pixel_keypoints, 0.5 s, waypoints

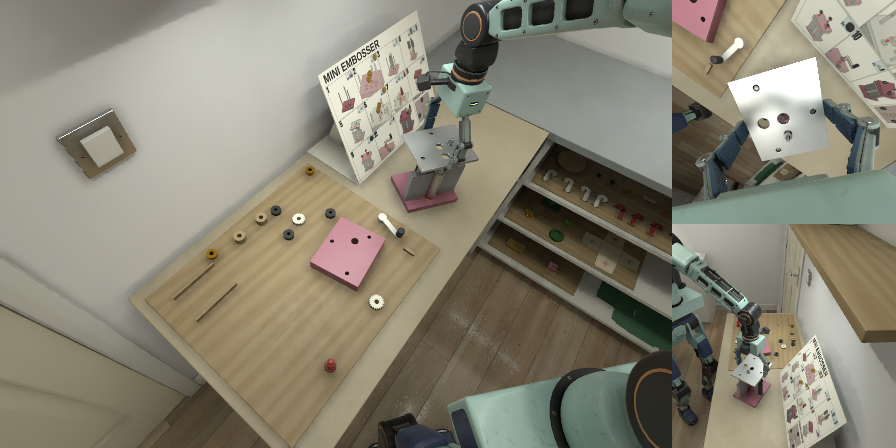R 244 -184 831, -5 56 83, -30 -80 52, 122. Base. Camera 743, 4 -56 -83

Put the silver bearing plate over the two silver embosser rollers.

R614341543610429543586372534 B501499500
